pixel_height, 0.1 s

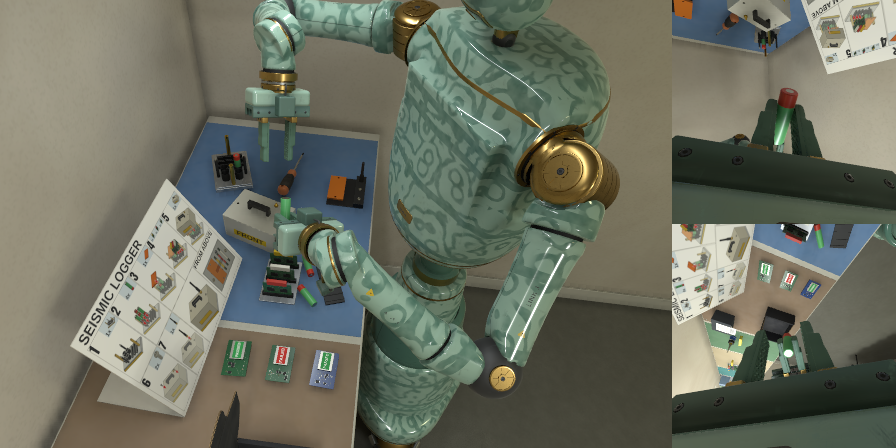R -84 614 712, -3 89 -46, 89 23 40, 38. L -60 675 599, -46 45 76, -89 -26 -38, 17. Base. Camera 1040, 4 75 66, 100 -5 0

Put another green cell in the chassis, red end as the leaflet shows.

R281161446494500500500 L285219366500500500494 B500500500
